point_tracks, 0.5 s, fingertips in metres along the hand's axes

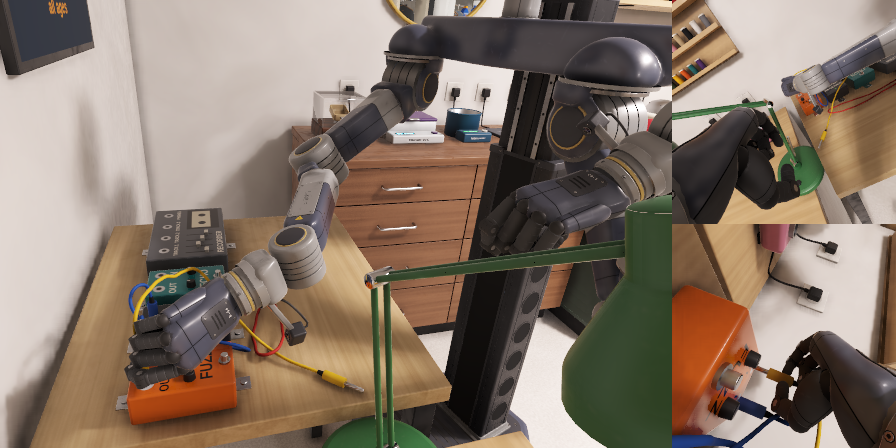R -247 162 538, -94 28 18, -5 42 -91, 2, tips 18 35 106, 18 58 108, 7 45 62, -10 43 56, -22 42 51. L 206 43 539, -35 81 48, 91 17 38, 14, tips 17 -26 106, 17 -68 108, 6 -43 74, -10 -40 66, -21 -39 59. Base. Camera 475, 6 -91 -42
0: (219.7, 333.5, 0.517)
1: (135.3, 350.7, 0.548)
2: (126.9, 363.0, 0.528)
3 thumb: (0.018, 0.035, 0.106)
4 index: (0.018, 0.058, 0.108)
5 middle: (0.007, 0.045, 0.062)
6 ring: (-0.010, 0.043, 0.056)
7 little: (-0.022, 0.042, 0.051)
10: (563.4, 173.7, 0.482)
11: (515.3, 260.6, 0.545)
12: (494.0, 256.7, 0.532)
13 thumb: (0.017, -0.026, 0.106)
14 index: (0.017, -0.068, 0.108)
15 middle: (0.006, -0.043, 0.074)
16 ring: (-0.010, -0.040, 0.066)
17 little: (-0.021, -0.039, 0.059)
base: (0.000, 0.000, 0.000)

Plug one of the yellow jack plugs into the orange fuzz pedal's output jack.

0: (221.4, 351.3, 0.531)
1: (138.6, 367.6, 0.562)
2: (131.3, 379.2, 0.543)
3 thumb: (0.020, 0.053, 0.095)
4 index: (0.022, 0.040, 0.096)
5 middle: (0.007, 0.044, 0.063)
7 little: (-0.021, 0.041, 0.051)
10: (563.6, 173.5, 0.482)
11: (515.6, 260.3, 0.546)
12: (494.1, 256.5, 0.533)
13 thumb: (0.017, -0.026, 0.107)
14 index: (0.017, -0.067, 0.108)
15 middle: (0.006, -0.043, 0.075)
16 ring: (-0.010, -0.040, 0.067)
